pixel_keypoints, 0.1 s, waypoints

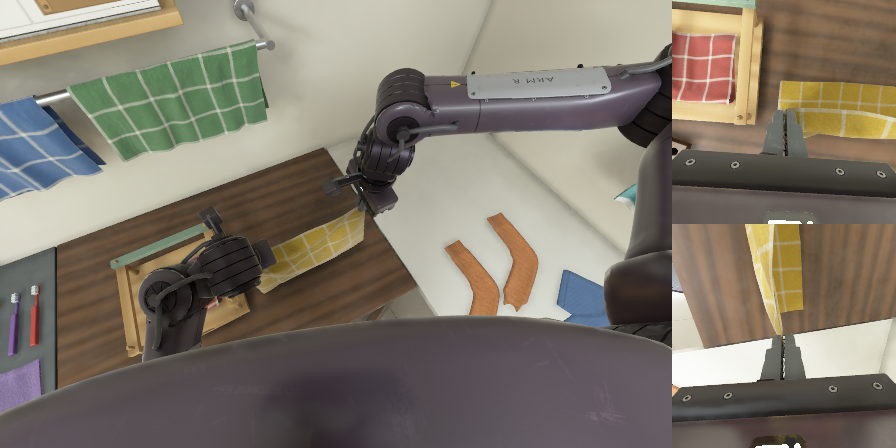R 58 -43 611, -9 33 94, -45 -85 25, 2. L -183 81 565, -21 12 97, 88 -40 24, 2. Base. Head -8 60. Camera 1527, 0 -50 -87

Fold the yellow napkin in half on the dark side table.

R542460531531499525525484527 L411577537424573529412582527 B500500500 E500499
